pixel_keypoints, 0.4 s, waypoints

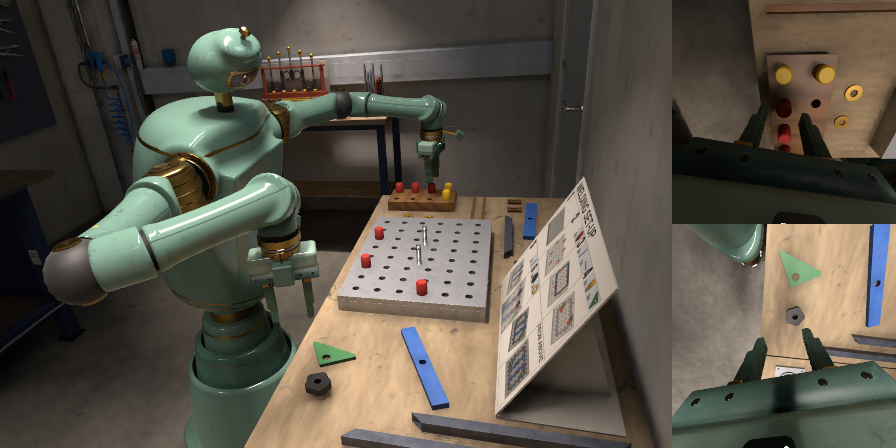R -75 150 895, 12 90 42, 99 -14 2, 50. L 304 -152 1641, 10 90 42, -51 41 -75, 44. Base. Camera 674, -10 -90 -42

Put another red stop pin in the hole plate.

R445537500 L593389510590448510597438509
